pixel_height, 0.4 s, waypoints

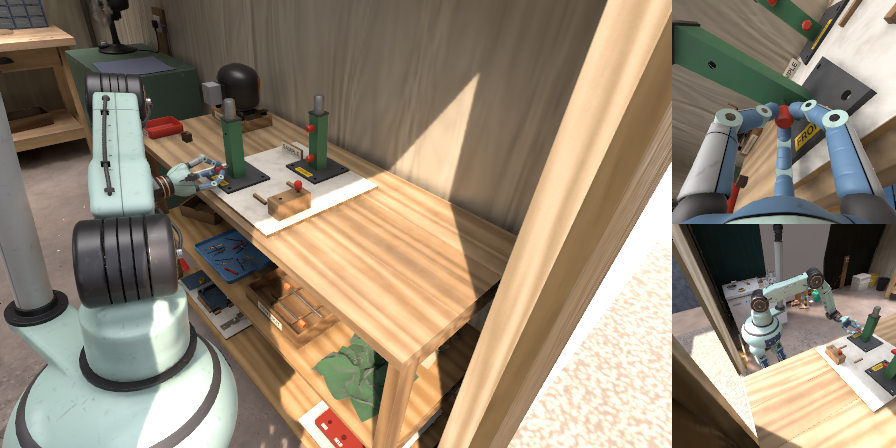R -327 570 1079, 72 0 70, 0 100 0, 14, tips 0 -14 145, 13 8 146, -14 9 146. Base. Camera 630, 3 57 82, 100 -5 0

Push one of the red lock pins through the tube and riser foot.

R225166061500500501505t500525484i469481474m531483476 B500500500
